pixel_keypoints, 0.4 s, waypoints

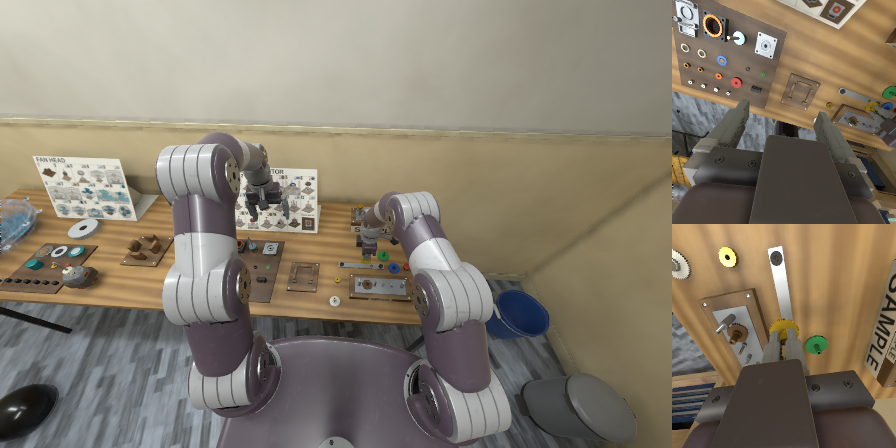R 120 126 892, 0 65 76, 5 -76 65, 11. L -216 -29 750, 0 64 76, 100 -7 6, 94. Base. Camera 861, 0 -64 -77

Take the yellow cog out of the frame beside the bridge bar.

R524513590522541587522535577 L426445498 B500500500
